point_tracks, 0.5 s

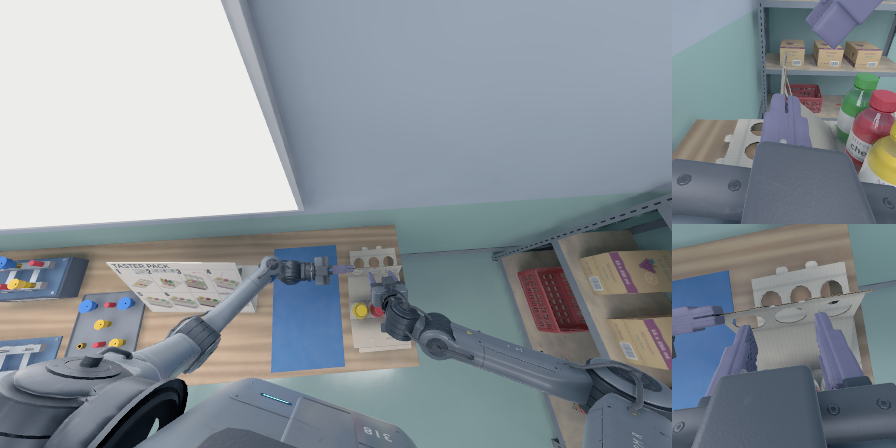R 144 172 727, -5 -27 96, 100 -7 3, 54. L 50 158 795, 100 -7 3, 7 98 -20, 1. Base. Head 15 69. Camera 970, 0 -36 -93
0: (389.9, 297.5, 0.612)
1: (368.1, 276.7, 0.726)
2: (390.7, 274.9, 0.728)
10: (315.2, 270.1, 0.792)
11: (349.2, 270.7, 0.792)
12: (348.7, 264.7, 0.797)
base: (0.000, 0.000, 0.000)
head: (0.269, 1.201)

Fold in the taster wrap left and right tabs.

0: (389.8, 295.5, 0.617)
1: (368.2, 275.2, 0.731)
2: (390.6, 273.4, 0.734)
10: (315.4, 276.6, 0.777)
11: (350.0, 276.5, 0.782)
12: (349.6, 271.1, 0.779)
head: (0.271, 1.200)
